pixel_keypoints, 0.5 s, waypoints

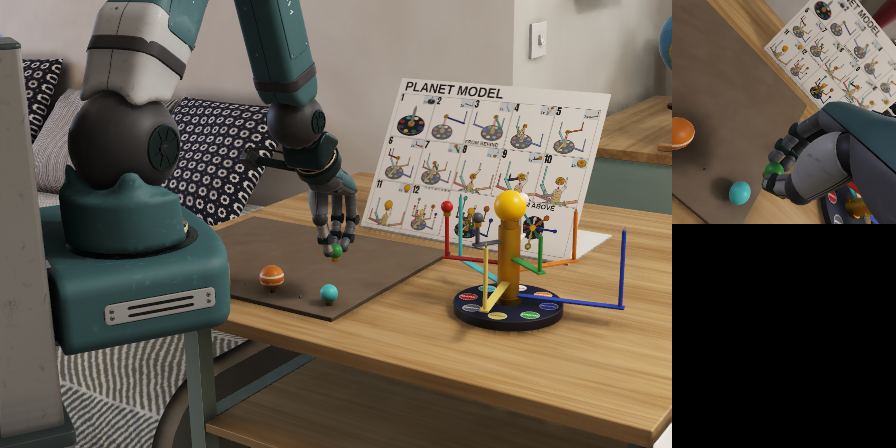R -2 29 1485, 3 96 29, 52 -26 82, 13, tips 16 31 125, 24 58 125, 7 60 125. Base. Camera 1372, -3 -96 -29

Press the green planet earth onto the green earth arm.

R571361460568486466577482457t500509498i499497499m500495498 B500500500
